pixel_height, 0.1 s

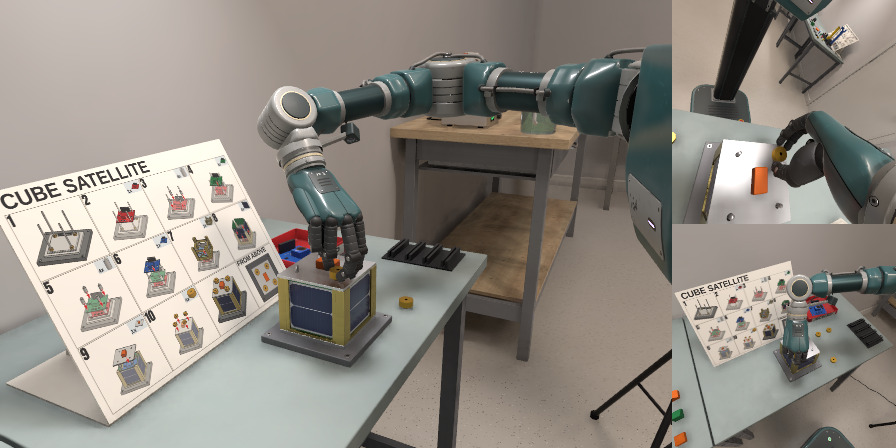R 0 292 704, -1 100 -1, 58 0 -81, 25, tips 15 27 124, 23 67 125, 6 67 125, -10 41 65, -22 40 58. Base. Camera 420, 0 31 95, 100 1 0

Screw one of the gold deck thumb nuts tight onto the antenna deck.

R337265128501441500499t500500500i500499501m500500500r500499501l500500500 B500500500
